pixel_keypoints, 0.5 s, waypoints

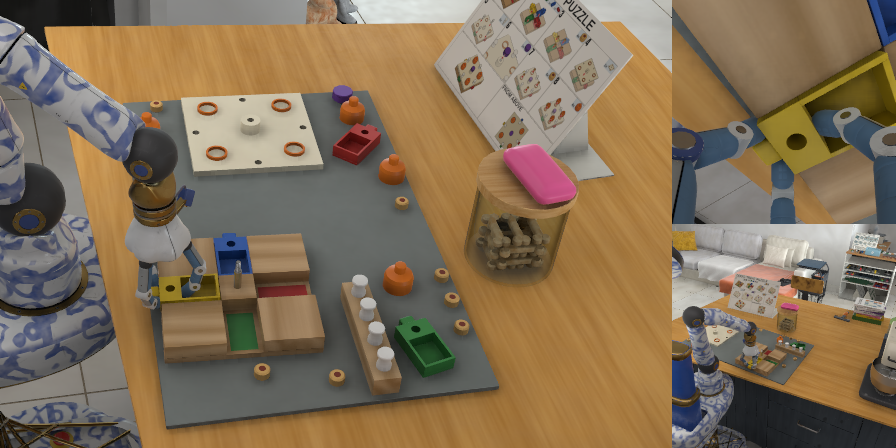R -257 100 1576, -4 76 64, 63 52 -58, 34, tips 0 -23 145, 28 16 147, -18 9 145. Base. Camera 1152, 9 -76 -64

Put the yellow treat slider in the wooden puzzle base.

R322511502321591499335613505t500506498i484491494m511495495 B500500500
